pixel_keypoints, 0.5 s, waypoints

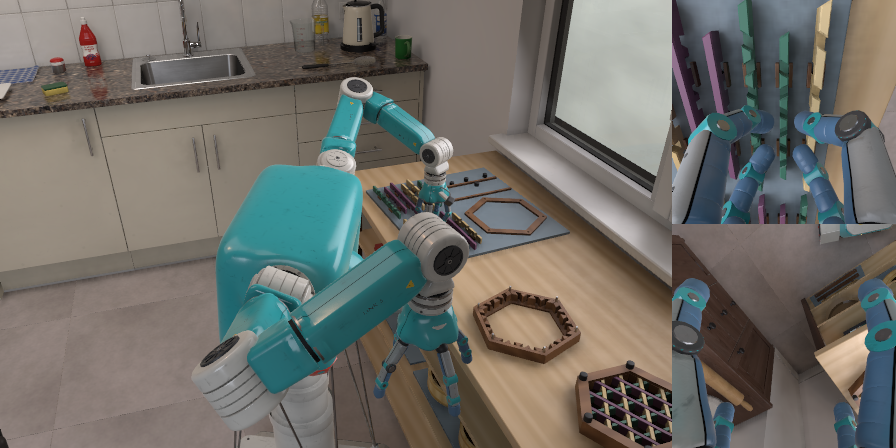R 126 212 871, 3 86 51, 90 -24 36, 126, tips 0 -73 123, 72 0 123, 0 72 123, -72 0 123. L 277 -9 1755, 3 86 51, -42 47 -78, 26, tips 0 20 123, 19 0 123, 0 -19 123, -19 0 123. Base. Camera 974, -3 -86 -51

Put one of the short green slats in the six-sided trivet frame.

R591622500543748499629696501t500500500m500500500 L596442506592502508596493504t500500501i500500500m500500500r500500500 B501500499
